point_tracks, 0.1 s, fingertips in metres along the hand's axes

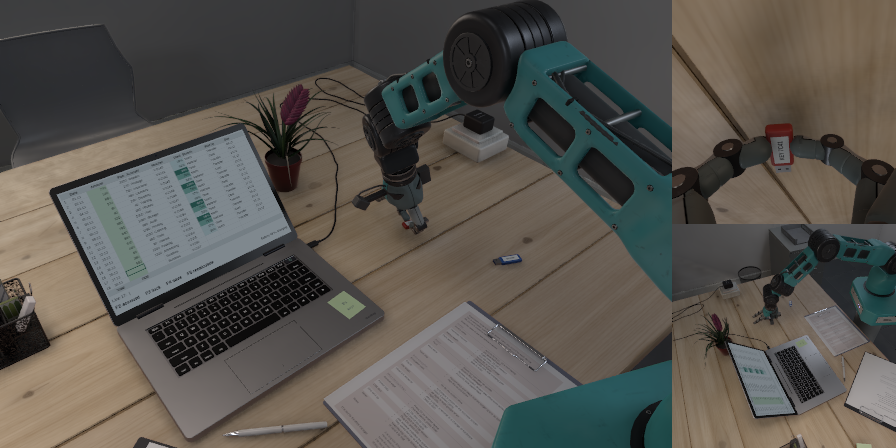R 139 -1 1045, 23 67 71, -41 -59 69, 11, tips 0 -16 108, 19 87 107, 0 10 110, -19 88 107. Camera 676, 1 -78 -63
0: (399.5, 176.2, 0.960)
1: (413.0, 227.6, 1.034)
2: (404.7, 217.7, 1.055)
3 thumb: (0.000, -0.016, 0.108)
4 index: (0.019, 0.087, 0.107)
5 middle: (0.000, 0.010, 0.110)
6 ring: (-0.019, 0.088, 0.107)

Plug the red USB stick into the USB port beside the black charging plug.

0: (400.0, 178.0, 0.951)
1: (409.7, 224.9, 1.036)
2: (402.2, 219.5, 1.047)
3 thumb: (0.000, 0.002, 0.096)
4 index: (0.019, 0.088, 0.107)
5 middle: (0.000, -0.015, 0.088)
